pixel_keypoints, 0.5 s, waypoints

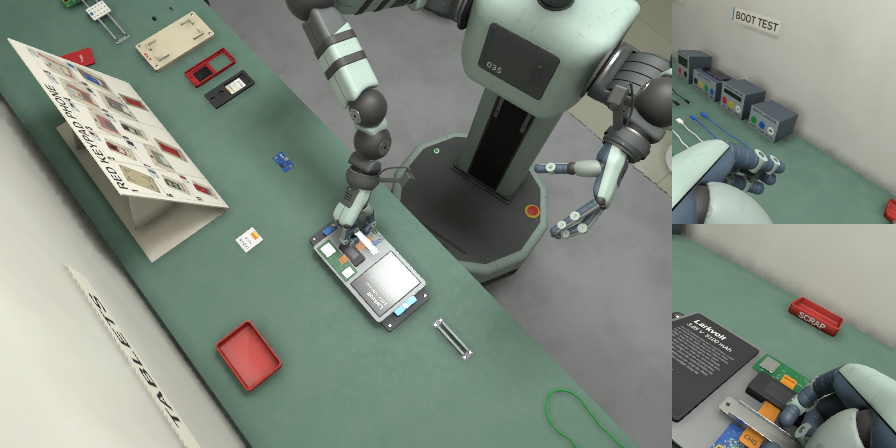R 51 28 1124, 28 68 68, -75 59 -28, 8, tips 14 25 91, 15 54 92, 5 36 62, -9 33 55. L 316 -37 827, -86 26 44, -14 -95 29, 81, tips 13 10 103, 18 -89 104, 3 -89 105, -11 -90 102. Base. Camera 1911, -2 -39 -92

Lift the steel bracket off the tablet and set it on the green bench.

R509456501528515500521524501t502515492i503482492m500500497r500500498 L799426500 B500500500
